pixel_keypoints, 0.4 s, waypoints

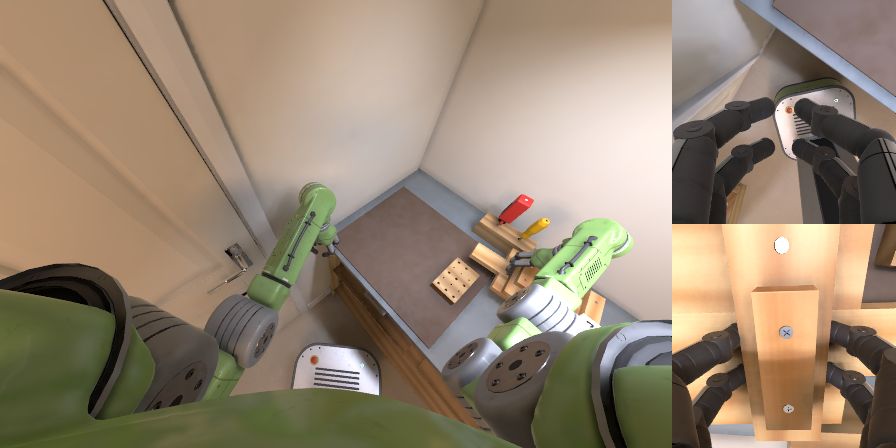R 616 171 732, -1 54 84, -73 -57 37, 56, tips 18 -35 146, 18 37 146, -18 37 146, -18 -35 146. L -47 81 754, 0 55 84, 94 28 -18, 14, tips 18 15 147, 18 -15 147, -18 -15 147, -18 15 147. Base. Camera 793, 0 -55 -83

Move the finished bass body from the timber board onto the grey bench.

R708560536689590536671572527t500533488i500453481m500453480r500545481 L483506501491538500479531502t500500500i500500500m500500500r500500500 B500500500
